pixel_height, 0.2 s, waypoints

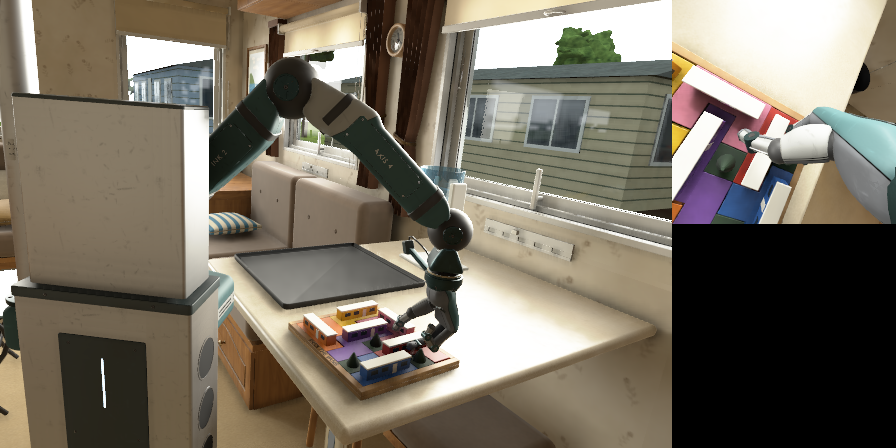R 173 419 746, -57 80 -18, 76 60 24, 0, tips 74 31 110, 21 41 116, 5 40 64. Base. Camera 449, 2 25 97, 100 -7 0

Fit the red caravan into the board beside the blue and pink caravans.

R412349031500499500500t506502496i500500500m500500500 B501500500
